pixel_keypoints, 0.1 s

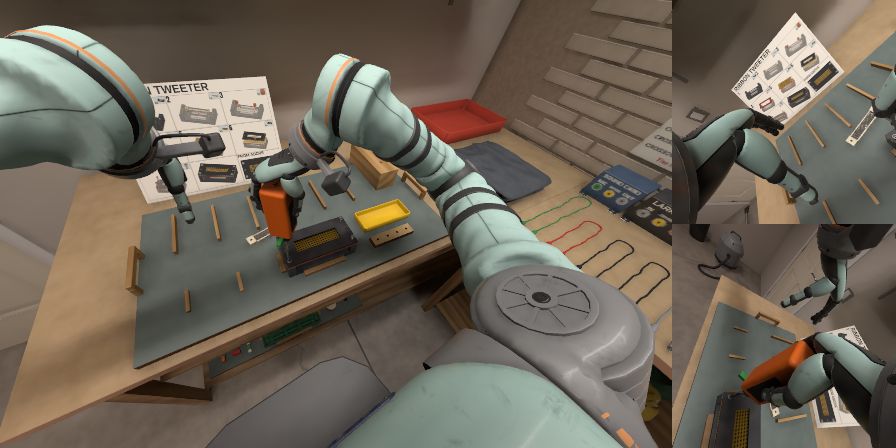R -94 -26 375, -8 65 76, -98 -17 5, 36, tips 14 14 104, 17 63 105, 3 63 105. L -238 -44 350, -7 64 77, 51 68 -52, 81, tips 13 10 103, 18 -89 104, 3 -90 105. Base. Camera 515, 7 -64 -77

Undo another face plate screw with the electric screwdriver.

R434383517456482513432477512t503530491i500481495m500490497 L301342502353488501343429501 B500500500
